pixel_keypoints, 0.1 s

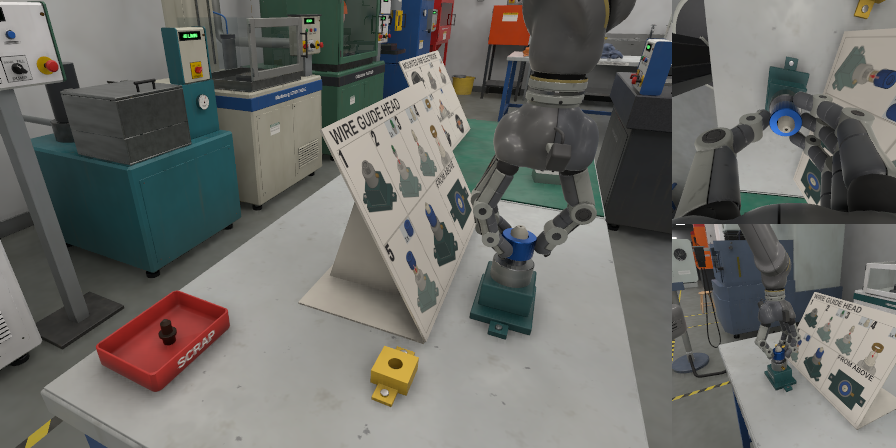R 250 16 560, 0 89 45, -94 -15 29, 38, tips 0 -29 176, 30 20 176, 0 32 178, -30 20 176. Base. Camera 1236, 0 -89 -46

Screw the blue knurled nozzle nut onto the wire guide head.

R703389499699526489668510509t500510497i500500500m500486497r500500500
